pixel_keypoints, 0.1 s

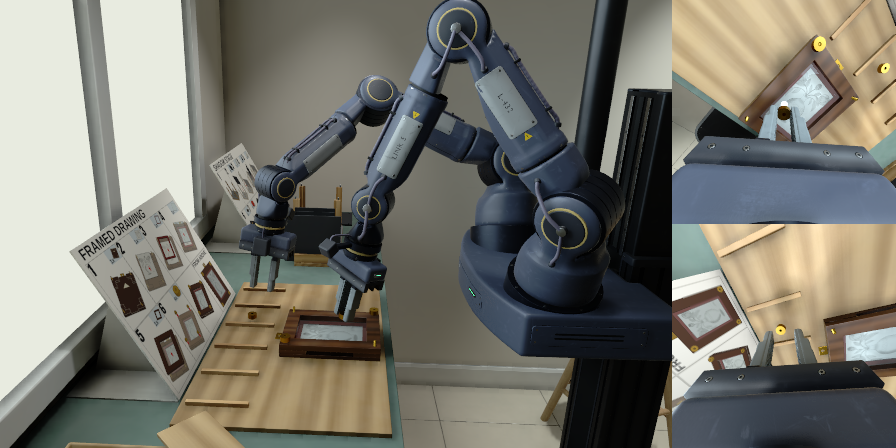R -160 129 1141, -16 96 25, 95 21 -21, 30. L 17 167 1002, -22 92 33, -60 -39 70, 18. Base. Camera 549, 2 -96 -30

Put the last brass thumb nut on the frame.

R416522484405599488428602491 L531550490516634479525640495 B500500500
